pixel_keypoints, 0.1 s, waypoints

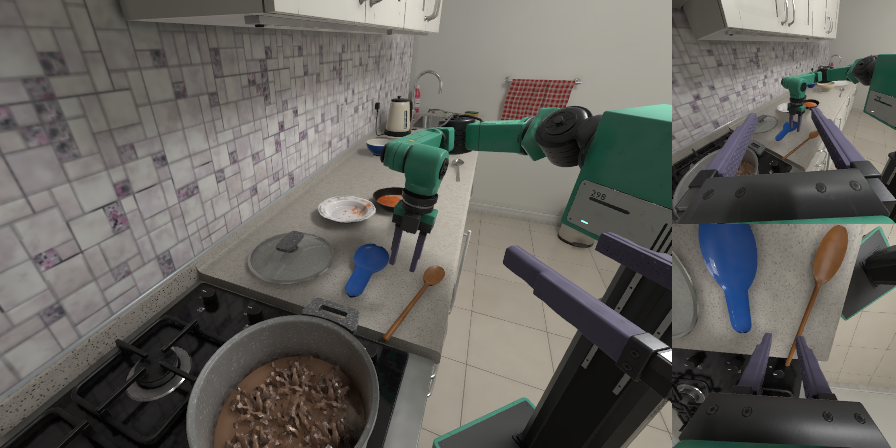R 151 86 702, -10 87 49, 89 30 -35, 35. L 189 25 253, -21 -43 88, 98 -11 18, 80. Camera 540, -1 -87 -50

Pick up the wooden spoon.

R579495505557558506581572501 L902743496781535498676559498
